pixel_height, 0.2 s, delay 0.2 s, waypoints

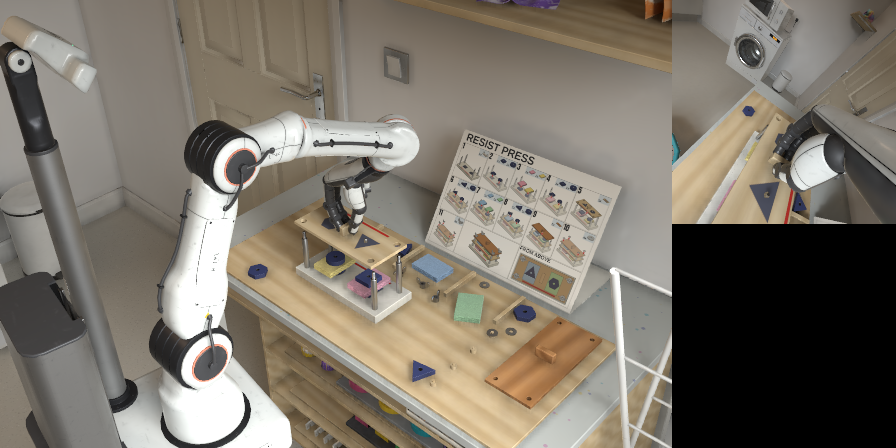R -28 1001 1480, 1 100 2, -67 -1 74, 8, tips 22 52 176, 34 81 178, 9 81 178, -14 60 80, -31 59 73. Base. Camera 1185, -3 56 83, 100 5 0

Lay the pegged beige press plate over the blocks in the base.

R348227177498497501492t504531487i497485495m499484492r500500499l501500500 B500500500
